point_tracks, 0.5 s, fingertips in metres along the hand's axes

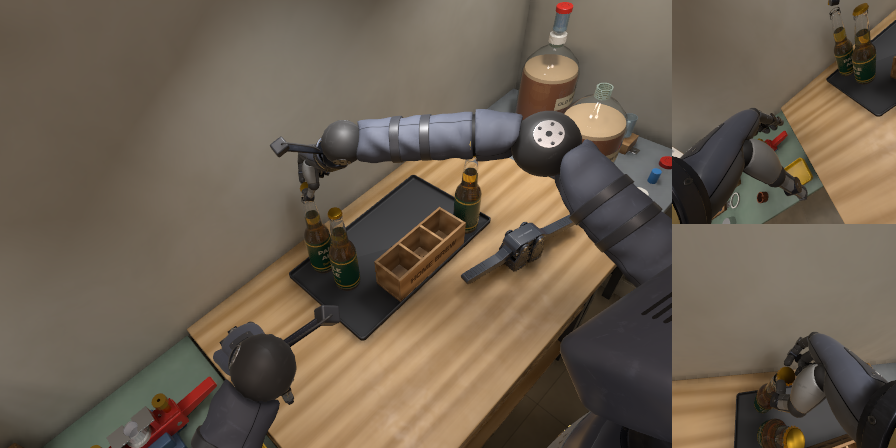R -66 -72 996, -20 70 68, -23 -71 67, 15, tips 18 26 107, 17 65 108, 6 46 63, -10 43 56, -22 41 51. L -107 224 746, 13 66 74, 61 54 -59, 96, tips 15 12 123, 21 -106 124, 4 -106 125, -13 -107 122, -28 -104 102. Camera 944, -13 -66 -74
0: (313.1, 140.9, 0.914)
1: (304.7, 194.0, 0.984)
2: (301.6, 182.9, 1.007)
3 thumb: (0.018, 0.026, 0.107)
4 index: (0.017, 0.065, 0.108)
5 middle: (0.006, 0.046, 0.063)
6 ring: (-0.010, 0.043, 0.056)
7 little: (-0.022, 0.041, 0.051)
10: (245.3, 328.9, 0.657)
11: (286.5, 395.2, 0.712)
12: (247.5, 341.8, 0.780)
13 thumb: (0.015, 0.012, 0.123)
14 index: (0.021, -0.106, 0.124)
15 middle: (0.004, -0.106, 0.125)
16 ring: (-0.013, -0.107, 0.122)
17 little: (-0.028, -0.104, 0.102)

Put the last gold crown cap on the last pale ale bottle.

0: (314.3, 144.1, 0.920)
1: (304.9, 194.4, 0.995)
2: (303.2, 187.8, 1.008)
3 thumb: (0.017, 0.029, 0.105)
4 index: (0.018, 0.058, 0.105)
5 middle: (0.006, 0.045, 0.063)
6 ring: (-0.010, 0.044, 0.056)
7 little: (-0.021, 0.041, 0.051)
10: (245.8, 328.3, 0.658)
11: (286.9, 394.6, 0.713)
12: (247.9, 341.3, 0.781)
